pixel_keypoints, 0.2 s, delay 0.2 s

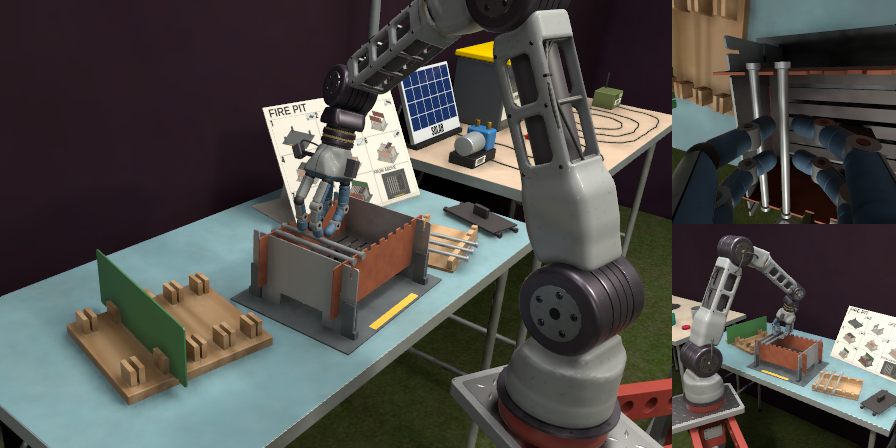R -36 4 1236, -25 96 14, 53 1 85, 13, tips 18 -15 146, 18 15 146, -18 15 147, -18 -15 147. Base. Camera 681, 6 -90 -42

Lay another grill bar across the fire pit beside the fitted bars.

R528371539508464537517464540t500500500i500500501m500500500r500500500 B500500500
